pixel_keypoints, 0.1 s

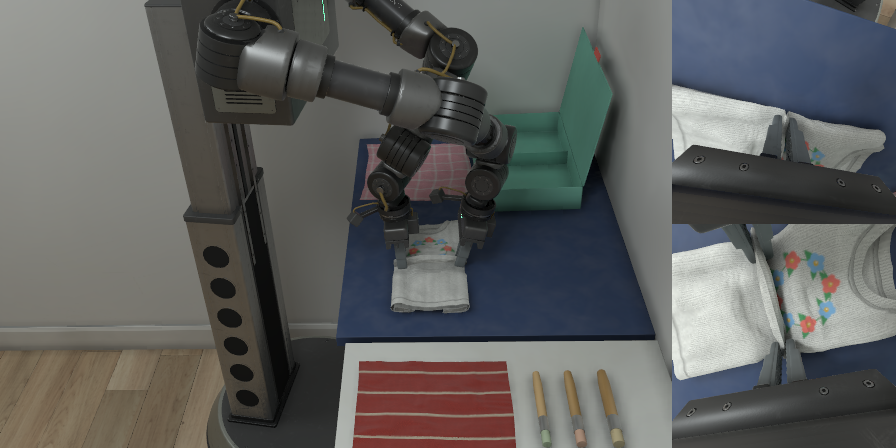R 263 73 1726, -16 79 58, 8 -58 81, 8. L 141 78 1740, 16 82 56, 7 -57 82, 8. Base. Camera 1093, -9 -81 -57

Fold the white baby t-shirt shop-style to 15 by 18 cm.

R637483502623555504622546501 L558485503565549501565558504 B500500500
